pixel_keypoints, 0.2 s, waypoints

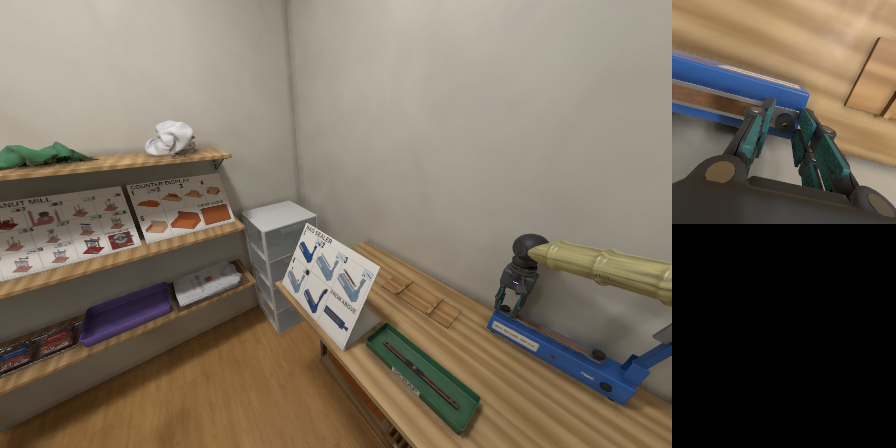R 583 278 762, 4 89 45, -64 -32 70, 33. Camera 686, 0 -90 -43

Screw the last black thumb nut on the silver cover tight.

R681579499678624511660616490
